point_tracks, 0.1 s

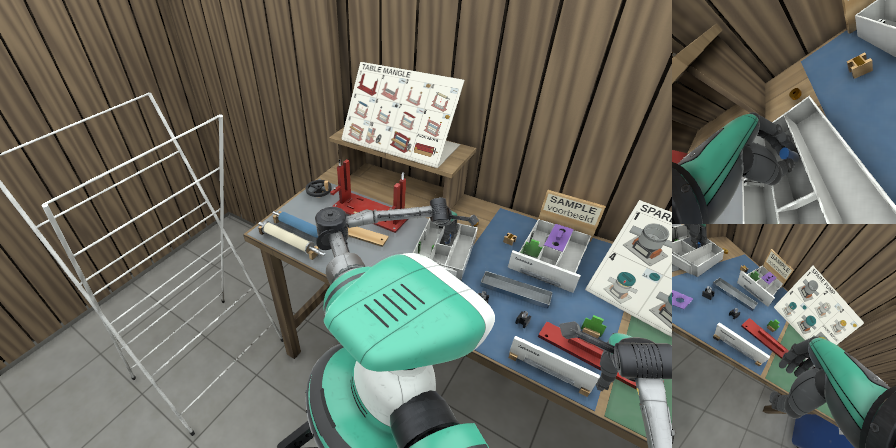R 519 289 804, 7 77 63, 61 -53 59, 39, tips 15 20 124, 21 74 125, 4 74 125, -12 75 122, -28 77 109. L 391 44 1456, 10 75 65, -42 63 -65, 8, tips 14 -36 124, 26 -58 125, 6 -59 125, -10 -43 56, -22 -42 51. Base. Camera 1022, -7 -77 -63
0: (627.4, 335.7, 0.728)
1: (600.3, 384.7, 0.787)
2: (607.4, 361.9, 0.821)
3: (0.015, 0.020, 0.124)
4: (0.021, 0.074, 0.125)
5: (0.004, 0.074, 0.125)
6: (-0.012, 0.075, 0.122)
7: (-0.028, 0.077, 0.109)
10: (449.7, 208.9, 1.378)
11: (446.0, 238.1, 1.447)
12: (448.0, 232.9, 1.465)
13: (0.014, -0.036, 0.124)
14: (0.026, -0.058, 0.125)
15: (0.006, -0.059, 0.125)
16: (-0.010, -0.043, 0.056)
17: (-0.022, -0.042, 0.051)
base: (0.000, 0.000, 0.000)

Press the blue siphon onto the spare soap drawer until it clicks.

0: (627.4, 335.9, 0.728)
1: (600.3, 384.8, 0.787)
2: (607.4, 362.0, 0.821)
6: (-0.012, 0.076, 0.122)
10: (449.7, 209.0, 1.378)
11: (446.3, 237.4, 1.450)
12: (447.8, 233.8, 1.463)
13: (0.014, -0.035, 0.124)
